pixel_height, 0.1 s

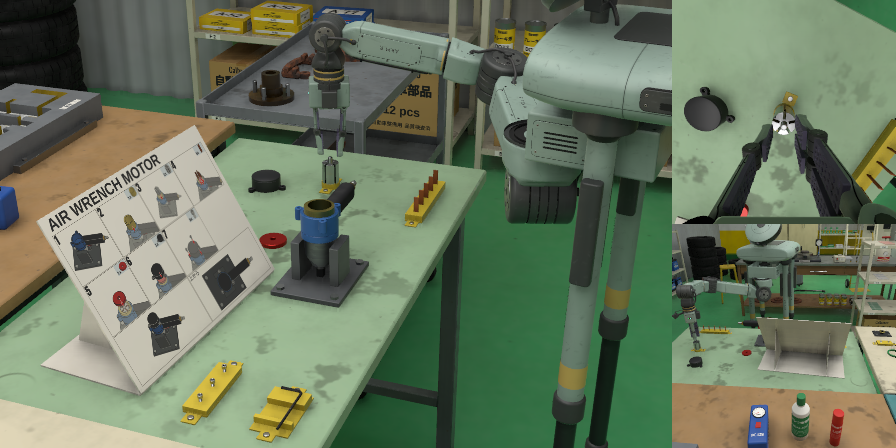R -24 809 1993, 0 100 0, 100 0 2, 28. Base. Camera 905, -1 45 89, 100 1 0

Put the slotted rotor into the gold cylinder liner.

R329149086 B500500500
